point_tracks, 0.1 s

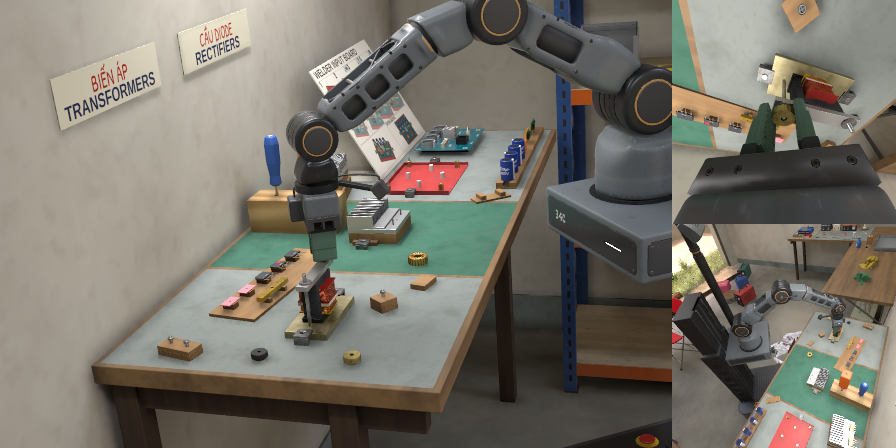R -21 40 1508, 9 94 34, 15 32 -93, 25. Base. Camera 644, -10 -94 -33
0: (315.1, 177.2, 1.467)
1: (320.3, 243.2, 1.529)
2: (324.1, 253.0, 1.487)
base: (0.000, 0.000, 0.000)

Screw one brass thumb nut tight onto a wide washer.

0: (315.8, 177.0, 1.468)
1: (326.7, 243.8, 1.524)
2: (319.0, 252.0, 1.493)
